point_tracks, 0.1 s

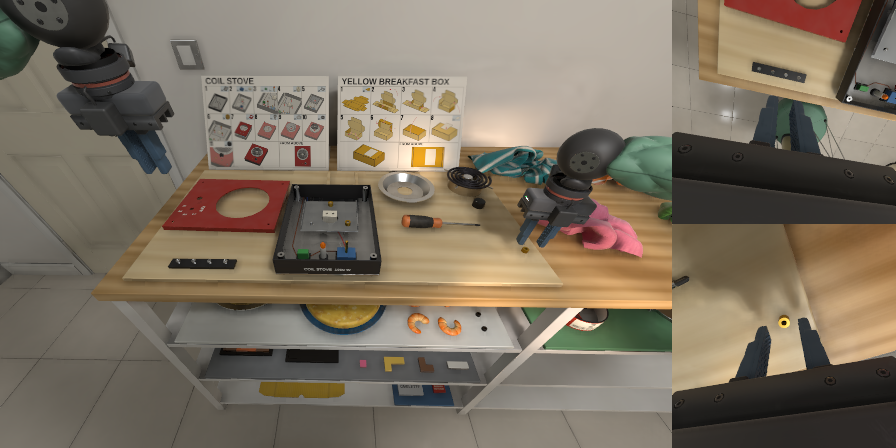R 444 35 606, 0 75 66, 98 12 -14, 33. L -292 -96 433, 0 66 75, 100 1 -1, 15. Base. Camera 476, 0 -75 -66
0: (560.4, 195.1, 0.527)
1: (518.5, 237.2, 0.610)
2: (543.8, 240.2, 0.602)
10: (107.1, 86.4, 0.343)
11: (165.5, 163.7, 0.433)
12: (144.1, 163.5, 0.433)
base: (0.000, 0.000, 0.000)

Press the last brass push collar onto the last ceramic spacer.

0: (555.1, 202.7, 0.539)
1: (514.8, 242.9, 0.622)
2: (539.4, 246.0, 0.615)
10: (106.9, 86.5, 0.342)
11: (165.4, 163.7, 0.433)
12: (144.0, 163.5, 0.433)
